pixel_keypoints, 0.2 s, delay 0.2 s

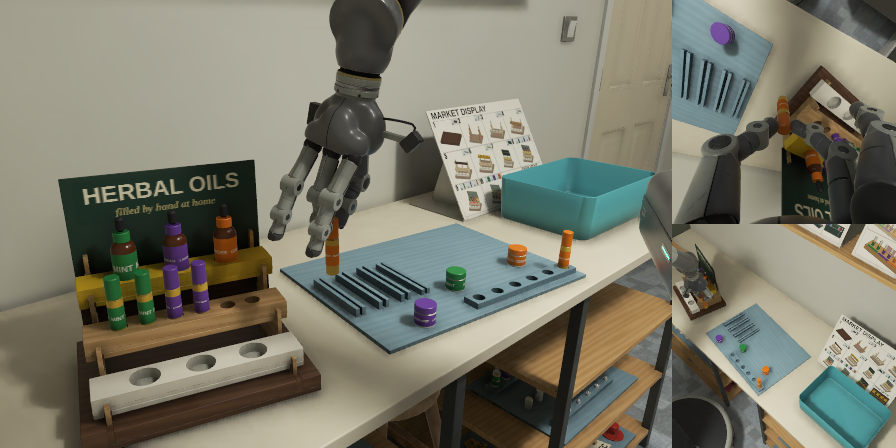R -4 -10 786, -17 91 38, -51 25 -82, 14, tips 0 -19 175, 30 94 176, 0 18 177, -30 94 176. Base. Camera 475, 0 -94 -34

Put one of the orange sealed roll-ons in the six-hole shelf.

R443371444433495439426501450t500510496i500500500m500485494r500500500 B500500500
